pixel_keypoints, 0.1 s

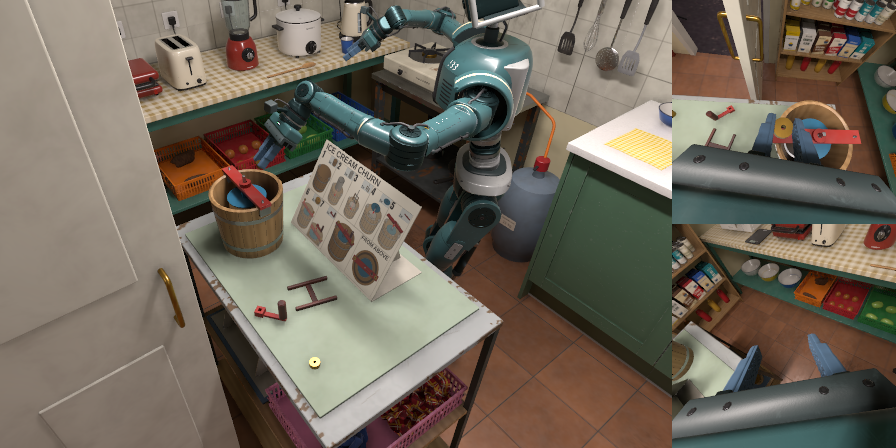R 47 -621 1723, -75 39 53, 21 -63 75, 65. L -195 -165 1229, -62 75 22, -45 -57 69, 24. Base. Camera 1835, 0 -77 -64

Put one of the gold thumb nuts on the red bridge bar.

R538215500 L452355506423407500426413513 B500500500
